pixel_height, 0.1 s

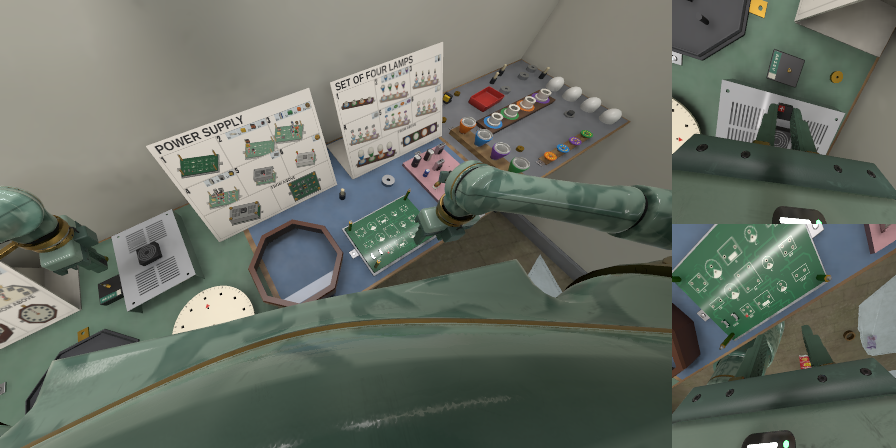R 233 515 225, 0 100 0, 98 0 20, 49. L -565 517 159, -15 98 -11, -59 0 81, 19. Base. Camera 627, 0 89 45, 100 0 0

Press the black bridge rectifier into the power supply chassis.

R428236112 L125261110500506499490 B500500500
